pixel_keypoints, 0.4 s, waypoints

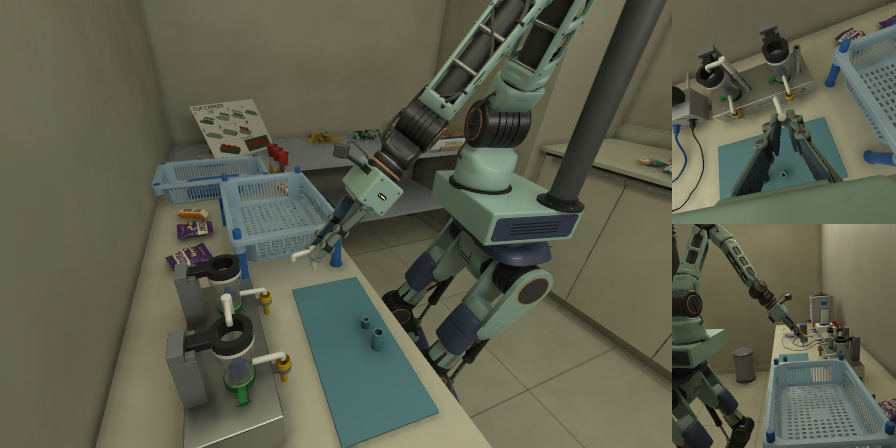R -33 45 569, -63 74 22, -28 -48 83, 13. Base. Camera 509, 3 -87 -49

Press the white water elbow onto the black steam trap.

R487429544459516505453509478 B500500500
